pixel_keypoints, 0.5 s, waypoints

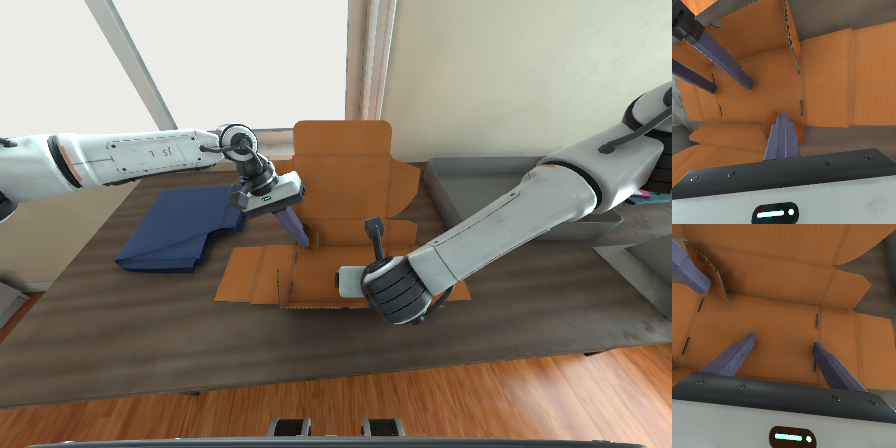R 70 119 517, 0 17 99, 100 0 0, 108. L -80 41 546, 36 70 61, -93 28 23, 0. Base. Head 0 47. Camera 1278, 0 -68 -73

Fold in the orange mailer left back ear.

R537584531503579524556580522 L451468546470523540479519537 B500500500 E499499
